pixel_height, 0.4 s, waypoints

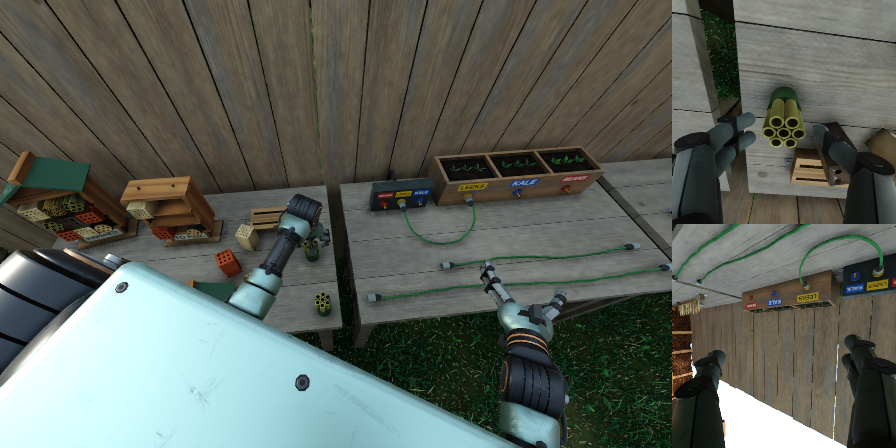R 414 544 214, 45 28 85, -89 7 45, 126, tips 0 -75 146, 12 74 147, -12 74 147. L -85 742 426, -3 99 16, -99 0 -16, 63, tips 0 40 145, 12 -39 146, -12 -39 146. Base. Camera 841, 0 83 56, 100 0 0

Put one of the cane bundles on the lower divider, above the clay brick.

R520281297t500500500i500500500m500500500 L310243090500500500466t500486500i500513500m500513500 B500500500
